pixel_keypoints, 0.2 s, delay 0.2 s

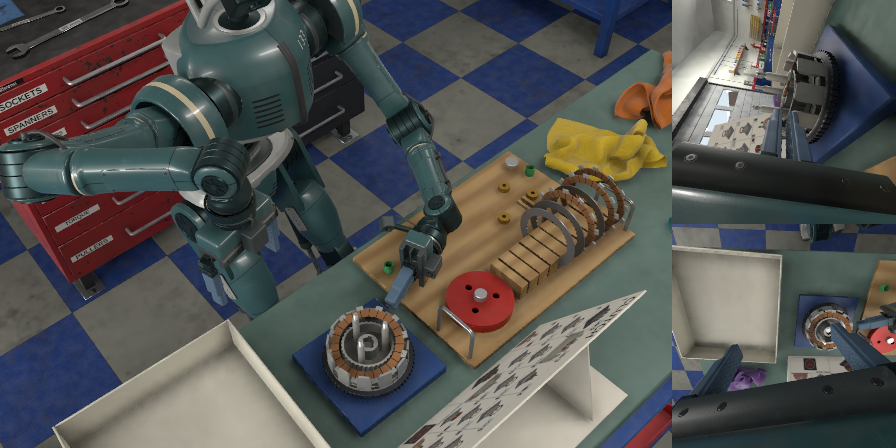R -132 67 1086, 6 66 75, 59 -63 51, 110. L 103 137 1319, -50 75 -44, 13 57 81, 7. Base. Camera 2032, -6 -66 -74

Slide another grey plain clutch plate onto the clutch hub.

R397484500 L585533497556616500555603497 B500500500
